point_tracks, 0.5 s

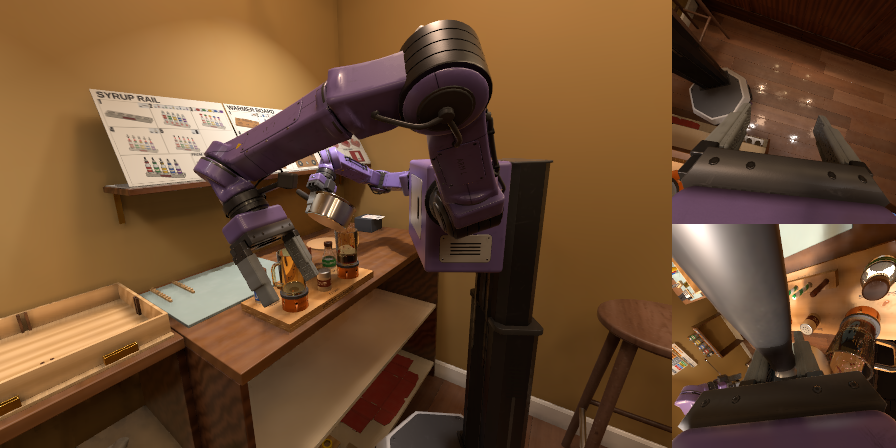R -72 -37 976, -26 90 -35, 62 43 65, 29. L -71 91 463, 51 85 -9, -51 22 -83, 88. Base. Camera 428, -4 -97 -23
0: (323.0, 180.3, 1.018)
1: (307.9, 208.1, 0.960)
2: (317.9, 214.9, 0.992)
10: (251.5, 215.9, 0.473)
11: (264.7, 297.0, 0.418)
12: (309.6, 269.7, 0.508)
base: (0.000, 0.000, 0.000)

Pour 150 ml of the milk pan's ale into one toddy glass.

0: (323.3, 179.9, 1.020)
1: (311.0, 209.2, 0.969)
2: (315.1, 212.1, 0.982)
10: (251.7, 215.9, 0.473)
11: (264.9, 297.0, 0.418)
12: (309.8, 269.8, 0.508)
